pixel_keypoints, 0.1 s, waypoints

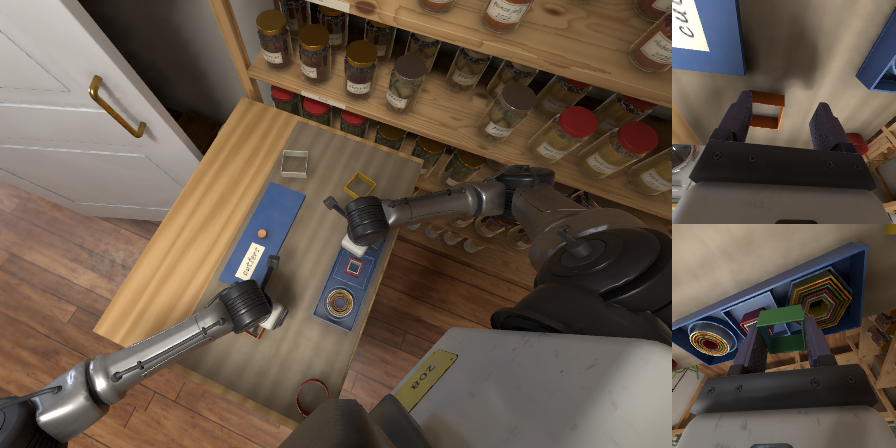R 58 47 715, 0 31 95, 56 -79 26, 47. L -163 202 683, 0 31 95, 90 42 -14, 72. Base. Camera 794, 0 -32 -95

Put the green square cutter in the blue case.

R522538477514570482522541480 L396646486430659488397632488 B500500500
